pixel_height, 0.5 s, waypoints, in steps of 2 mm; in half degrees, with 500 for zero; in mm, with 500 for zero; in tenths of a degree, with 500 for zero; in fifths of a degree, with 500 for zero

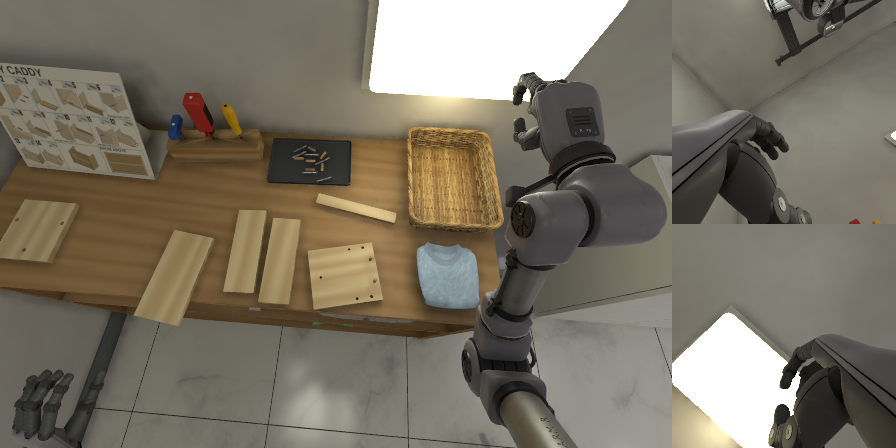R 294 359 361, 4 67 74, -9 -73 67, 8, tips 16 30 108, 22 62 109, 5 43 74, -11 40 66, -27 38 59. L -461 598 -41, 21 1 98, 0 100 -1, 70, tips 15 -4 125, 24 -89 125, 5 -89 125, -15 -89 122, -36 -87 110. Base. Head 0 66. Camera 1565, 0 91 41, 100 0 0

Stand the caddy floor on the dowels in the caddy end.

R517107604500501500499t500500500i500500500m500500499r500500500l500500500 L081376484500500501501t499500499i500500500m500500500r500500500l499498499 B503500499
